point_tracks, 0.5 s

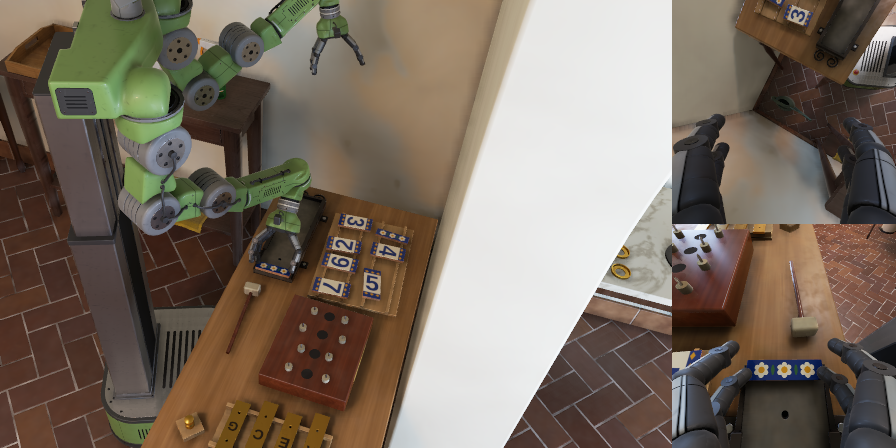R -173 108 1777, -25 97 1, -96 -25 13, 98, tips 18 -57 146, 18 57 147, -18 48 148, -18 -48 148. L 3 -487 1953, 13 79 60, -98 21 -7, 126, tips 18 74 147, 18 -74 147, -18 -74 147, -18 74 147. Base. Camera 2209, 8 -70 -71
0: (283.3, 220.2, 1.776)
1: (293.0, 267.7, 1.770)
2: (252.4, 256.7, 1.785)
3: (0.018, -0.057, 0.146)
4: (0.018, 0.057, 0.147)
5: (-0.018, 0.048, 0.148)
6: (-0.018, -0.048, 0.148)
10: (330.8, 24.2, 1.881)
11: (312.5, 67.4, 1.948)
12: (359.4, 58.2, 1.958)
13: (0.018, 0.074, 0.147)
14: (0.018, -0.074, 0.147)
15: (-0.018, -0.074, 0.147)
16: (-0.018, 0.074, 0.147)
base: (0.000, 0.000, 0.000)

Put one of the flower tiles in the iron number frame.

0: (287.3, 213.8, 1.807)
1: (297.0, 260.4, 1.801)
2: (257.1, 249.9, 1.817)
5: (-0.018, 0.026, 0.146)
6: (-0.018, -0.026, 0.146)
